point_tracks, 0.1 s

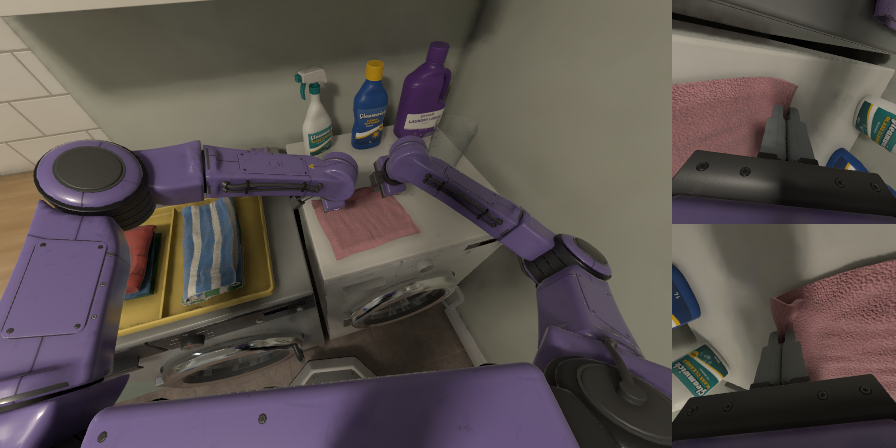R 121 -109 702, -14 11 98, 24 97 -7, 5. L -28 -70 673, -14 10 99, -25 -97 6, 6. Base. Head -5 55. Camera 560, 0 -57 -82
0: (392.0, 172.5, 0.584)
1: (375.3, 181.4, 0.703)
2: (377.5, 189.7, 0.701)
10: (330.3, 187.3, 0.555)
11: (324.0, 193.4, 0.674)
12: (326.2, 202.3, 0.672)
base: (0.000, 0.000, 0.000)
head: (-0.090, 0.959)

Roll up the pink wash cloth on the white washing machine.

0: (393.5, 184.1, 0.592)
1: (375.4, 182.7, 0.708)
2: (376.9, 190.9, 0.711)
10: (332.7, 200.4, 0.562)
11: (324.0, 195.5, 0.677)
12: (326.1, 205.0, 0.681)
base: (0.000, 0.000, 0.001)
